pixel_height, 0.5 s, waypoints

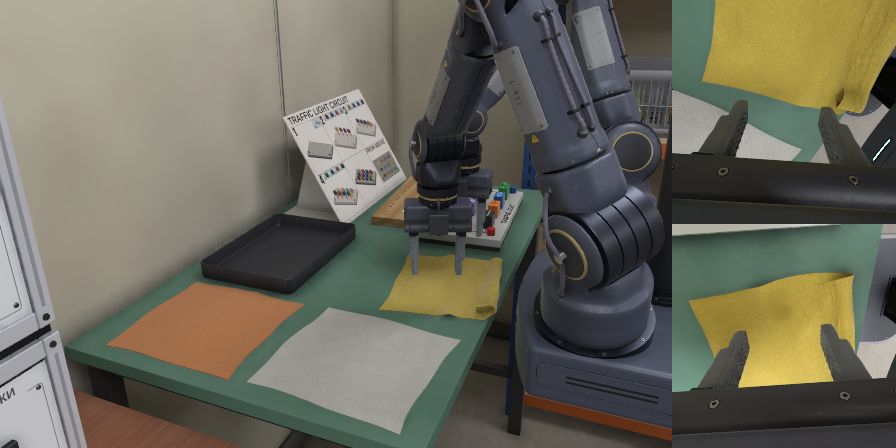R 231 464 1130, 0 100 0, 92 0 -38, 64. L 156 463 953, 0 100 0, 99 0 -11, 64. Base. Camera 550, -2 37 93, 100 4 0

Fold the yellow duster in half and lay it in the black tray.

R453228083500499500500 L428268083500527501500 B500500500
